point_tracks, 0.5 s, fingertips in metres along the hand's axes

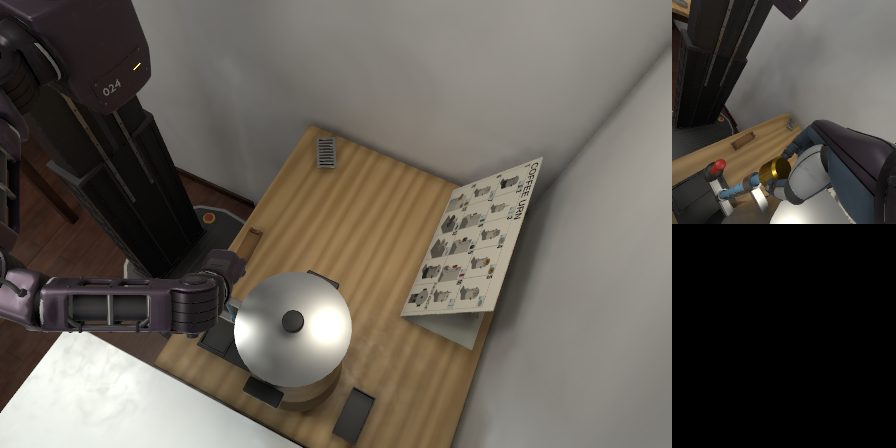R -199 102 822, -4 47 88, 11 -88 47, 15, tips 13 19 104, 12 55 105, 5 38 53, -9 36 47, -18 35 42. Base. Camera 1152, 5 -47 -88
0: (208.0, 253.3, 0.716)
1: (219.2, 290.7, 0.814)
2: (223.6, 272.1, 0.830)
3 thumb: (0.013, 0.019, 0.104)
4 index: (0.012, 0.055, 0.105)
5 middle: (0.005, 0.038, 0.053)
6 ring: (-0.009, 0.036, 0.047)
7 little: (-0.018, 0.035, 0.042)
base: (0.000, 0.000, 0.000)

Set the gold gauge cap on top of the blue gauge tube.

0: (207.0, 256.0, 0.716)
1: (218.6, 289.3, 0.817)
2: (221.0, 278.6, 0.826)
3 thumb: (0.014, 0.040, 0.098)
4 index: (0.016, 0.035, 0.098)
6 ring: (-0.009, 0.035, 0.048)
